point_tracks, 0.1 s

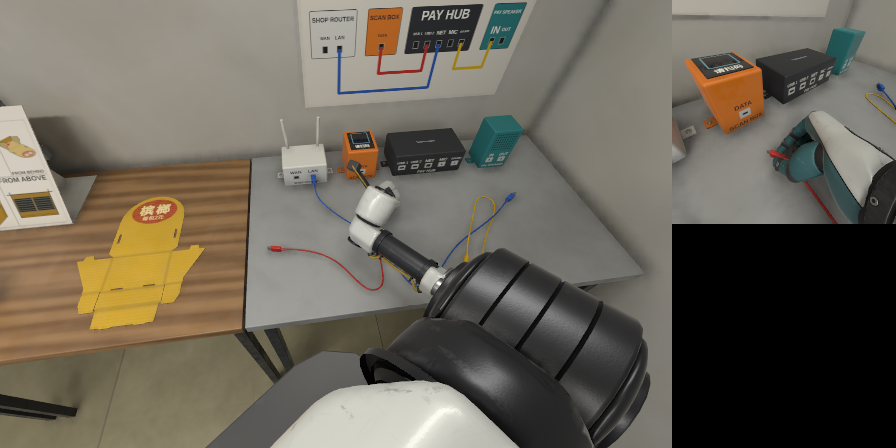R 100 -71 872, -32 18 93, 78 -50 37, 0, tips 16 34 124, 17 54 125, 6 44 73, -10 40 65, -21 39 59. Base. Head -43 52. Camera 662, 1 -61 -79
0: (389.7, 186.2, 0.760)
1: (367.0, 200.2, 0.868)
2: (372.1, 196.9, 0.875)
3: (0.016, 0.034, 0.124)
4: (0.017, 0.054, 0.125)
5: (0.006, 0.044, 0.073)
6: (-0.010, 0.040, 0.065)
7: (-0.021, 0.039, 0.059)
base: (0.000, 0.000, 0.000)
head: (-0.745, 0.901)

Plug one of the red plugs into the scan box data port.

0: (389.4, 186.4, 0.760)
1: (366.7, 200.4, 0.868)
2: (371.9, 197.0, 0.876)
3: (0.016, 0.040, 0.123)
4: (0.017, 0.051, 0.124)
5: (0.006, 0.044, 0.070)
6: (-0.010, 0.040, 0.062)
7: (-0.020, 0.039, 0.056)
